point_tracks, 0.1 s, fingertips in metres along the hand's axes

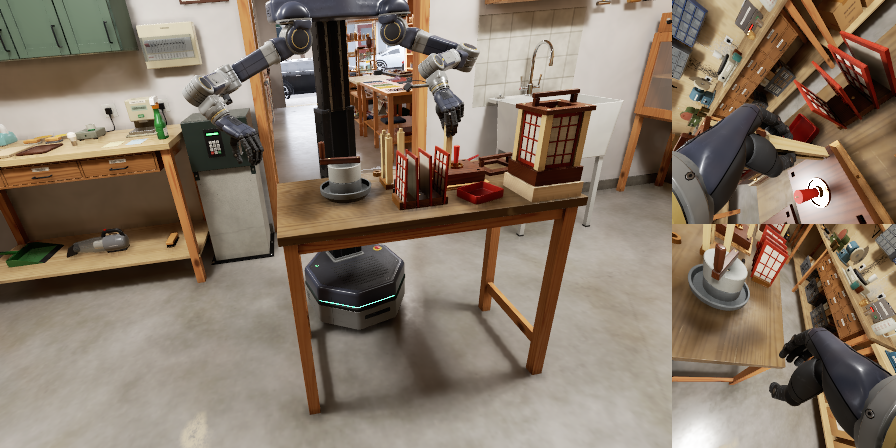R -269 -198 1152, 8 90 43, 96 6 -29, 43, tips 15 18 124, 21 76 125, 4 77 125, -12 77 122, -27 79 109. L 384 -314 1276, 26 87 41, -15 -39 91, 16, tips 15 -28 124, 24 -59 125, 6 -59 126, -10 -43 56, -22 -41 51. Base. Camera 1303, -8 -90 -43
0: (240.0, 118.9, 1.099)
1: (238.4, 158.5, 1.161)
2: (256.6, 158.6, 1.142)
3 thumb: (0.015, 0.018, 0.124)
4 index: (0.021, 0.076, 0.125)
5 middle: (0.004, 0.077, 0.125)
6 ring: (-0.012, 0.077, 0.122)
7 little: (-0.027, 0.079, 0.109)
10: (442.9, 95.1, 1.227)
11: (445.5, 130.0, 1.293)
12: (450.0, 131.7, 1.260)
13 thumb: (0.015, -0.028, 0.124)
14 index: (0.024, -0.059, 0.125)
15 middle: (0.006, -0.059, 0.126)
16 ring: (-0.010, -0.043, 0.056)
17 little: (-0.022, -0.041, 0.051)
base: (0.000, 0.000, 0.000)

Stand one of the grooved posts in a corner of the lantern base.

0: (240.0, 119.0, 1.099)
1: (238.4, 158.7, 1.161)
2: (256.6, 158.8, 1.142)
5 middle: (0.004, 0.076, 0.125)
7 little: (-0.027, 0.078, 0.109)
10: (443.1, 96.0, 1.226)
11: (446.7, 131.1, 1.287)
12: (449.3, 132.2, 1.267)
13 thumb: (0.016, -0.042, 0.120)
14 index: (0.023, -0.052, 0.123)
15 middle: (0.006, -0.053, 0.123)
16 ring: (-0.011, -0.043, 0.055)
17 little: (-0.021, -0.041, 0.051)
